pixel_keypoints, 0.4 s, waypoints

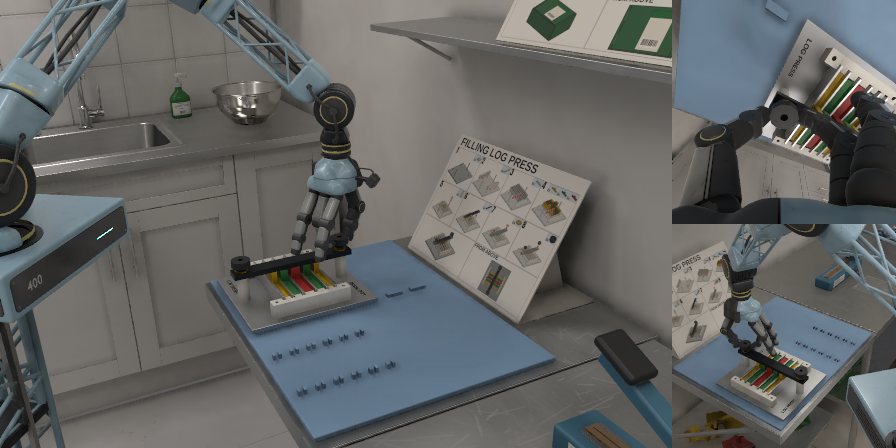R 6 24 1464, 3 93 36, -64 29 -71, 34, tips 0 -29 176, 30 95 176, 0 28 178, -30 100 174. Camera 1489, -4 -93 -37

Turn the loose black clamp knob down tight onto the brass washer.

R501433498512511488494514511t500513496i500500500m500480494r500500500
